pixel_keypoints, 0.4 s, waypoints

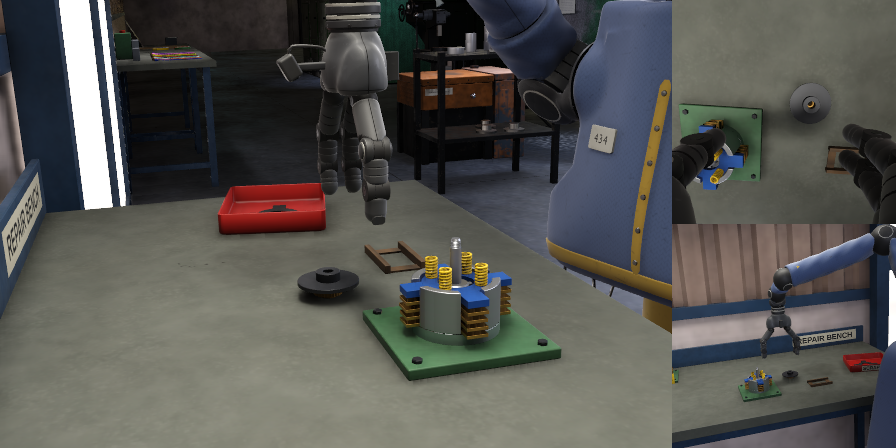R 24 -39 902, 3 97 26, -24 -25 94, 124, tips 0 -74 177, 15 72 178, -15 72 178. Base. Camera 347, -4 -96 -27

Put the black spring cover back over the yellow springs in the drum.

R487365558505538559478490555t500500500i500500500m500500500 B500500500
